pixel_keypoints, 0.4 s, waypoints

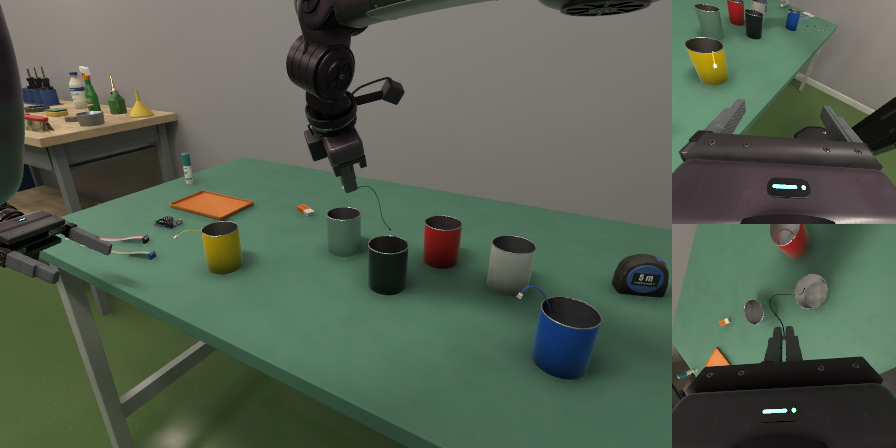R 20 -68 683, 19 60 77, 28 72 -63, 5. L -411 57 677, 92 40 -2, -14 28 -95, 110. Camera 421, -3 -91 -41

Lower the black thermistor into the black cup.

R504389517514463512519476517 L177507500
